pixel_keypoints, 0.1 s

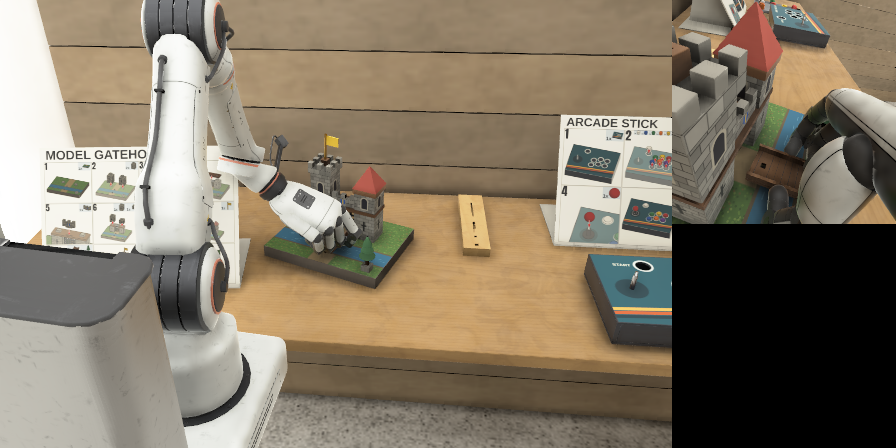R -8 42 1366, 22 63 75, 87 21 -44, 25, tips 23 33 155, 24 96 157, 9 63 91, -14 60 81, -31 58 74. Base. Camera 794, -1 -85 -53

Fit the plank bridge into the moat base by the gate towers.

R482476500490525498501529502t501505499i501495498m500500500r500500500l501500500 B500500500
